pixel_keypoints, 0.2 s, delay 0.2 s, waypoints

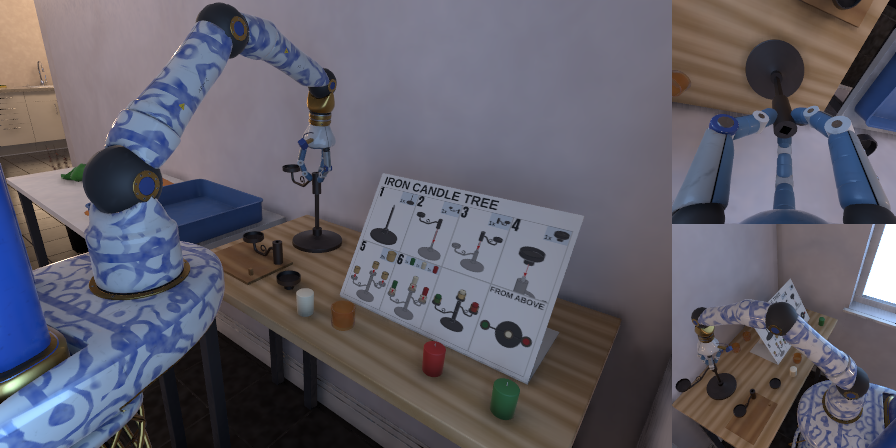R -54 -136 1165, -7 88 47, -57 -43 70, 18, tips 0 -17 145, 15 9 147, -14 9 147. Base. Camera 511, 1 -93 -37

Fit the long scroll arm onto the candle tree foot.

R482379508485443506475436510t501525486i464478468m534479469 B500500500
